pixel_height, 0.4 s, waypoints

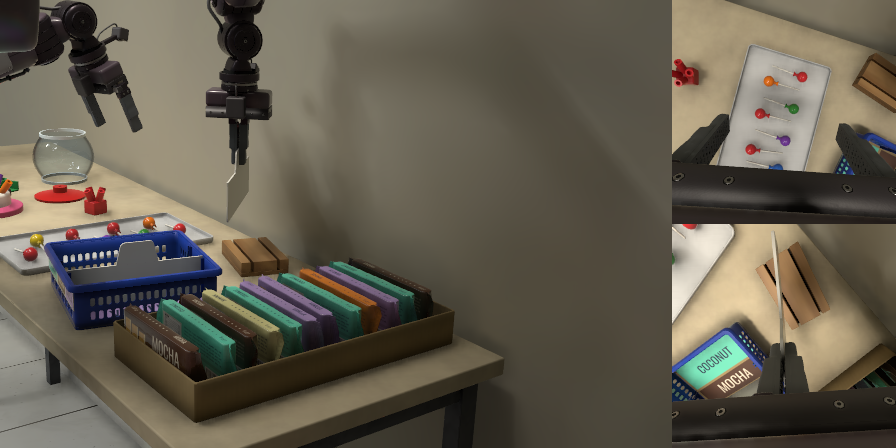R -160 352 1592, 0 100 0, 100 0 -7, 2. L -409 323 1731, 29 93 24, 74 -6 -67, 110. Base. Camera 564, 1 28 96, 100 -4 0

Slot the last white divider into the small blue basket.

R205162211500554500498 L116121241500500500500 B500500500
